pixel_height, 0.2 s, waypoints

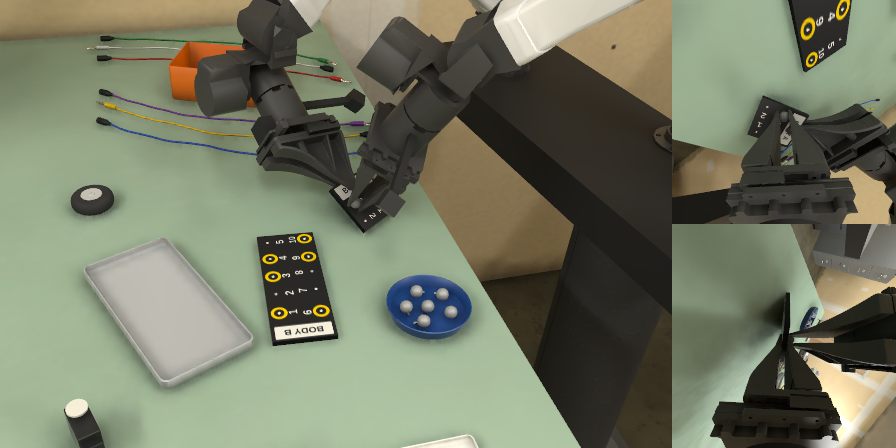R 34 527 784, 45 51 -73, 41 -85 -34, 5. L 43 526 743, -42 84 34, -88 -46 7, 13. Camera 563, 2 60 80, 100 -3 0

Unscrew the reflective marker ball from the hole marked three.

R349183036500500500495 L358201037519460484498
